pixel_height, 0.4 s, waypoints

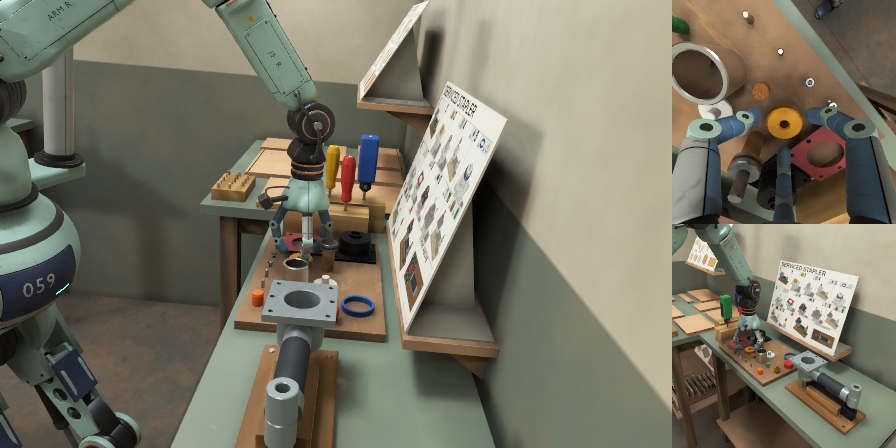R -33 416 902, -1 100 0, -19 0 98, 58, tips 0 -37 147, 32 18 147, -32 18 147. Base. Camera 466, 3 37 93, 100 -8 0

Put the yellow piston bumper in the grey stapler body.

R300255038500500500501t500500500i500500500m500500500 B500500500
